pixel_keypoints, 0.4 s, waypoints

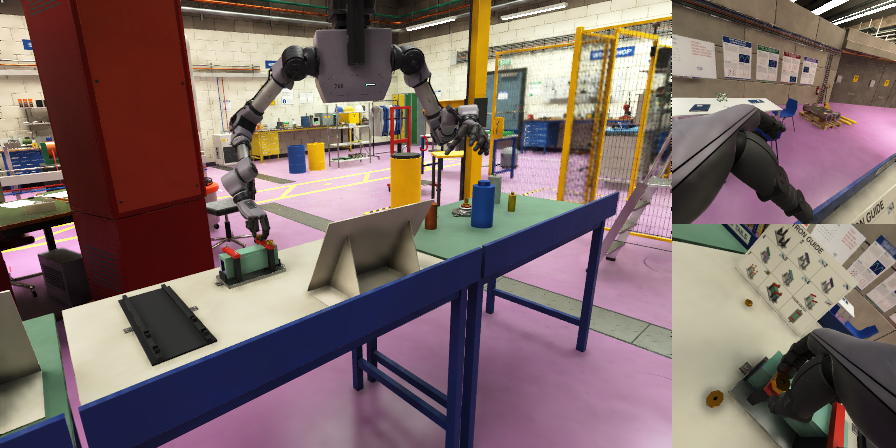R -285 42 1476, 3 96 28, 77 16 -62, 33, tips 16 23 124, 23 71 125, 5 71 125, -11 40 66, -27 38 60. L 392 -236 1253, -55 79 -26, -42 1 91, 96, tips 15 12 123, 26 -105 124, 5 -106 125, -16 -106 122, -40 -102 103. Base. Camera 569, -4 -96 -28

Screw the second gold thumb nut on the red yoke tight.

R420469499417516486428514513t500500500i500500500m500500500r500500499l500500500 L640346500t500500500i500500500m500500500l500500500
